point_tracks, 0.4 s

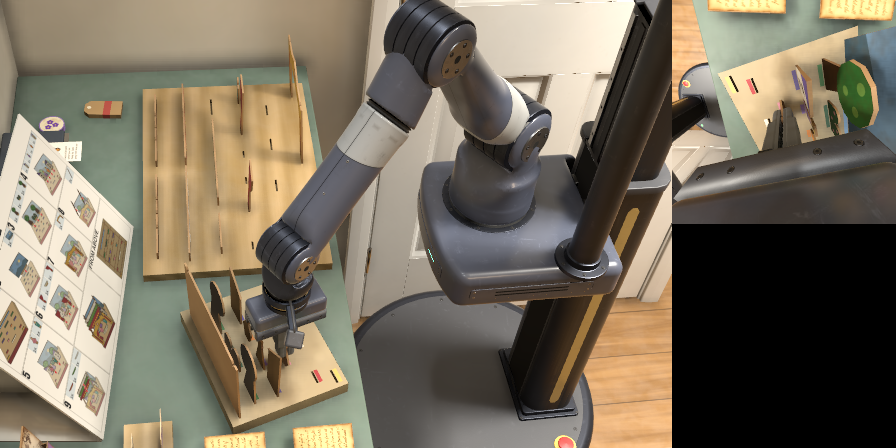R -79 187 1469, -6 67 74, -90 29 -33, 3. Base. Camera 1283, 6 -67 -74
0: (285.4, 297.6, 1.381)
1: (290.4, 343.3, 1.473)
2: (276.8, 348.2, 1.466)
base: (0.000, 0.000, 0.000)

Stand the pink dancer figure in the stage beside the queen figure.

0: (285.2, 297.0, 1.380)
1: (294.6, 340.9, 1.475)
2: (272.2, 349.2, 1.462)
